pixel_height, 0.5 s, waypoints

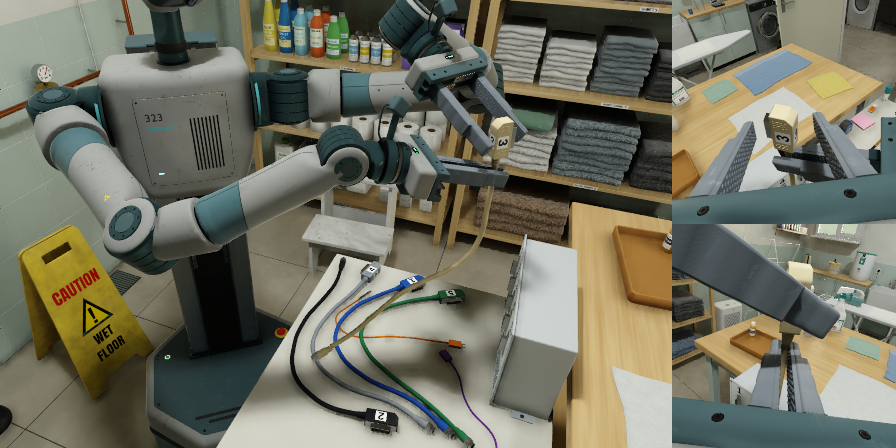R 260 394 680, 96 23 19, 19 0 -98, 8. L 254 327 679, 52 46 -71, -81 0 -59, 70. Camera 821, 1 59 81, 100 -1 0

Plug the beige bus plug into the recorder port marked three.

R495175427500500500492 L500137494500500500500
